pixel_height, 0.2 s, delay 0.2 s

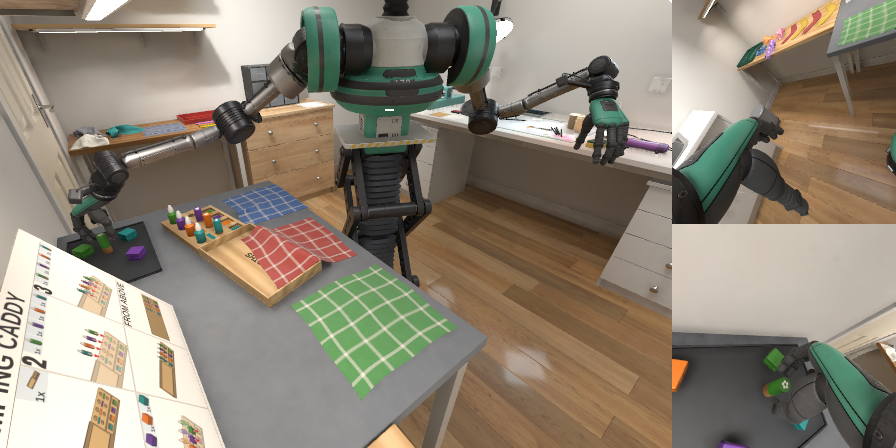R -643 455 698, 0 100 2, -100 0 9, 40, tips 15 19 124, 23 74 125, 6 74 126, -10 40 66, -21 39 59. L 687 290 834, 0 100 0, 17 0 99, 96, tips 15 12 123, 21 -106 124, 4 -106 125, -13 -107 122, -28 -104 102. Base. Camera 512, -1 52 85, 100 2 0

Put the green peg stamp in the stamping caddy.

R100236056500500500486t500507500i500491500m500490499r500500499l500500499 L587151221 B500500500
